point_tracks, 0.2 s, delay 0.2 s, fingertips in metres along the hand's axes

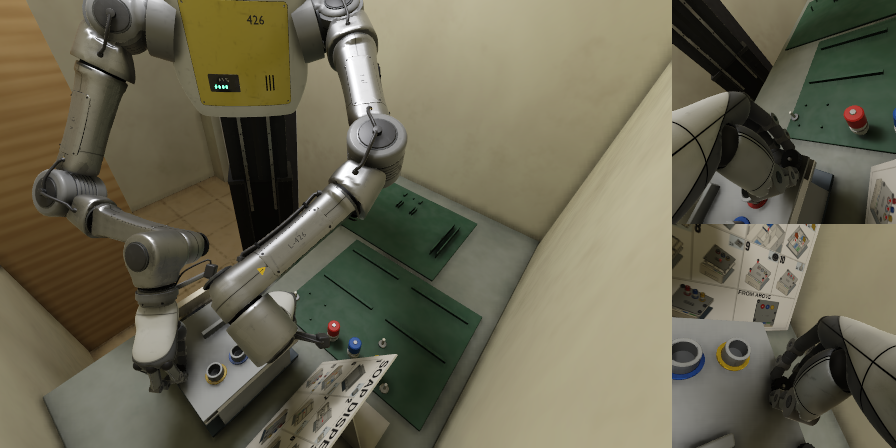R -300 274 594, -6 74 67, 7 67 -74, 12, tips 16 37 133, 27 64 135, 2 67 134, -12 47 60. L -106 230 662, -7 74 67, 6 68 -73, 14, tips 16 -36 133, 25 -70 135, 6 -63 134, -11 -44 65. Base. Camera 752, 6 -74 -67
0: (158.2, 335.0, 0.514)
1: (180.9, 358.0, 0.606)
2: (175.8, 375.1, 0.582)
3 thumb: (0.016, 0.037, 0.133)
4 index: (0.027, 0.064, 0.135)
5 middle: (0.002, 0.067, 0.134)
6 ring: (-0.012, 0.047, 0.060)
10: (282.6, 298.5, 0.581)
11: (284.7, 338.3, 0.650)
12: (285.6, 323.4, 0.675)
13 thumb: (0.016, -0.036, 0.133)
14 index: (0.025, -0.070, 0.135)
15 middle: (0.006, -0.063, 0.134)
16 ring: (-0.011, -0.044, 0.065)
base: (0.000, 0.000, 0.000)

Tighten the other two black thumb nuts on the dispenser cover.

0: (155.6, 335.6, 0.513)
1: (177.4, 361.6, 0.600)
2: (174.1, 372.4, 0.585)
3 thumb: (0.012, 0.071, 0.116)
4 index: (0.023, 0.047, 0.128)
5 middle: (0.006, 0.050, 0.126)
10: (283.1, 298.4, 0.581)
11: (284.5, 335.2, 0.654)
12: (287.7, 326.6, 0.669)
13 thumb: (0.020, -0.072, 0.115)
14 index: (0.022, -0.047, 0.126)
15 middle: (0.006, -0.050, 0.127)
16 ring: (-0.011, -0.045, 0.061)
